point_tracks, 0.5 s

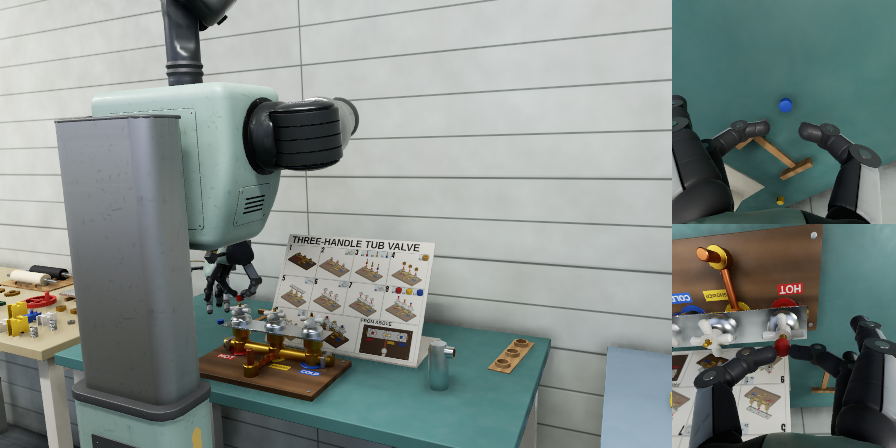R -238 178 1351, 5 99 16, -89 -3 46, 12, tips 0 -17 129, 23 80 144, 0 13 132, -23 80 144. L -339 238 1611, 5 99 9, -17 -8 98, 29, tips 0 25 129, 23 -102 130, 0 -22 130, -23 -102 129. Base. Camera 545, -4 -99 -17
0: (234.1, 247.7, 1.332)
1: (243.3, 296.2, 1.343)
2: (232.7, 295.0, 1.358)
3: (0.000, -0.017, 0.129)
4: (0.023, 0.080, 0.144)
5: (0.000, 0.013, 0.132)
6: (-0.023, 0.080, 0.144)
10: (216.1, 263.9, 1.600)
11: (219.3, 302.5, 1.635)
12: (218.8, 306.4, 1.586)
13: (0.000, 0.025, 0.129)
14: (0.023, -0.102, 0.130)
15: (0.000, -0.022, 0.130)
16: (-0.023, -0.102, 0.129)
base: (0.000, 0.000, 0.000)

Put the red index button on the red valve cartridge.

0: (234.3, 251.3, 1.333)
1: (241.4, 299.6, 1.347)
2: (234.8, 298.8, 1.356)
3: (0.000, -0.013, 0.127)
5: (0.000, 0.005, 0.128)
10: (216.1, 263.8, 1.599)
11: (219.3, 302.5, 1.635)
12: (218.8, 306.4, 1.586)
13: (0.000, 0.025, 0.128)
14: (0.023, -0.102, 0.129)
